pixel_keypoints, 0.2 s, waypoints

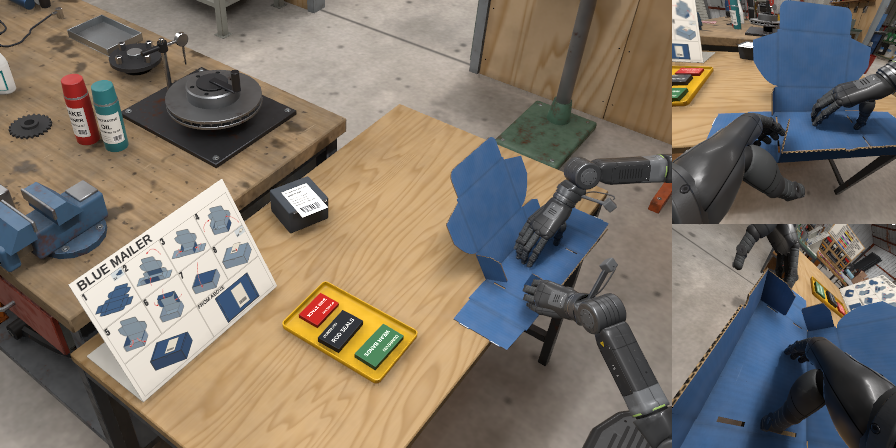R 527 71 1813, -3 74 67, -76 41 -50, 96, tips 15 -10 122, 21 106 124, 4 106 126, -13 107 121, -28 105 102. L 506 165 1647, 31 17 94, 88 33 -35, 80, tips 15 1 125, 20 -95 125, 4 -95 125, -13 -95 122, -27 -92 108. Base. Camera 2093, 0 -74 -68

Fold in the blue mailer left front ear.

R714493504718529504690561505t500502500m500497501r500501500l500499500 L734596518752611520712593516t500500499i502499500m500500500r500500500l499496499 B500500500
